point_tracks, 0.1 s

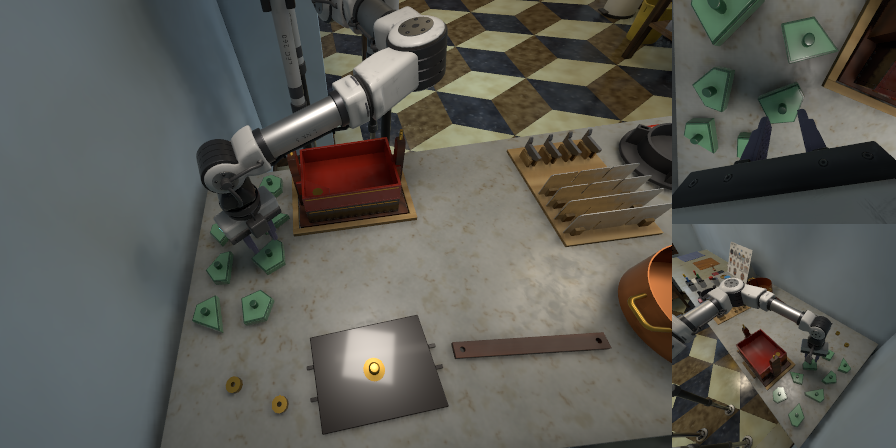R -157 36 648, 9 56 83, 76 -57 31, 38. Base. Camera 623, -9 -56 -83
0: (243.4, 206.1, 0.549)
1: (251.1, 247.7, 0.639)
2: (273.4, 231.9, 0.657)
base: (0.000, 0.000, 0.000)

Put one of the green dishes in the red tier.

0: (244.0, 207.9, 0.553)
1: (251.5, 249.1, 0.643)
2: (273.7, 233.3, 0.661)
